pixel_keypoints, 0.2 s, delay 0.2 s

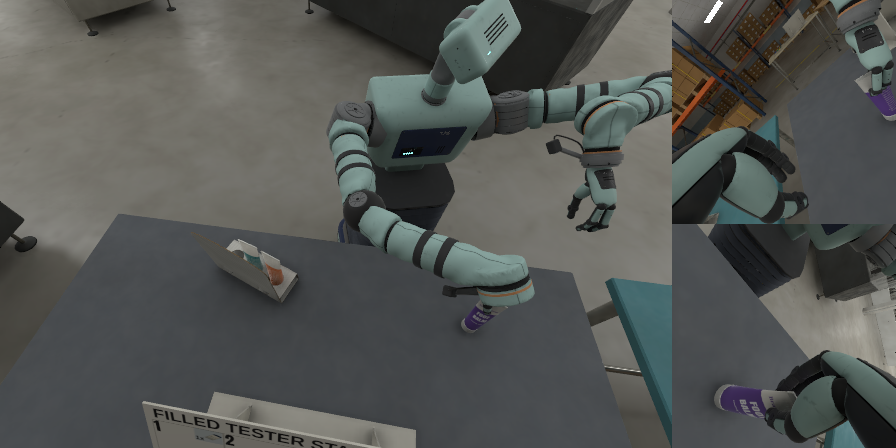R 321 177 645, 16 82 54, 46 -55 70, 8, tips 14 31 103, 17 50 104, 3 52 104. L 513 -8 648, -1 68 73, -13 -73 67, 21, tips 13 -22 104, 18 -56 106, 4 -56 105. Base. Camera 735, 3 -57 -82

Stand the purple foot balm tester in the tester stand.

R662549464655621471655611464t500508498i500492498m500497500 L777426500731481503746506497t500500500i500499500m500500500 B500500500
